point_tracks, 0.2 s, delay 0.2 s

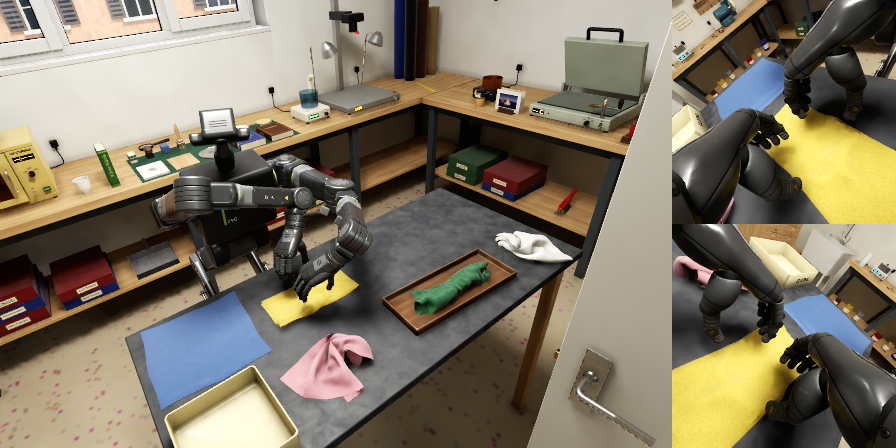R -109 147 1199, 22 87 43, -48 48 -73, 56, tips 15 11 125, 21 82 125, 4 83 126, -13 83 122, -27 85 109. L -56 183 1135, 1 74 67, 98 -14 14, 56, tips 14 -11 124, 22 -82 126, 4 -82 125, -13 -83 122, -28 -85 109. Base. Camera 823, -8 -84 -54
0: (287.8, 237.6, 1.147)
1: (305.3, 264.8, 1.227)
2: (291.3, 279.4, 1.171)
3: (0.015, 0.011, 0.125)
4: (0.021, 0.082, 0.125)
5: (0.004, 0.083, 0.126)
6: (-0.013, 0.083, 0.122)
7: (-0.027, 0.085, 0.109)
10: (313.3, 258.7, 1.054)
11: (328.3, 285.3, 1.141)
12: (301.8, 289.5, 1.130)
13: (0.014, -0.011, 0.124)
14: (0.022, -0.082, 0.126)
15: (0.004, -0.082, 0.125)
16: (-0.013, -0.083, 0.122)
17: (-0.028, -0.085, 0.109)
base: (0.000, 0.000, 0.000)

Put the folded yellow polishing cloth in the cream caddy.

0: (289.3, 246.3, 1.164)
1: (306.5, 272.6, 1.244)
2: (292.8, 287.3, 1.188)
3: (0.014, 0.011, 0.125)
4: (0.021, 0.083, 0.125)
10: (314.8, 268.0, 1.072)
11: (329.4, 293.4, 1.158)
12: (303.3, 297.7, 1.147)
14: (0.021, -0.082, 0.125)
17: (-0.027, -0.085, 0.109)
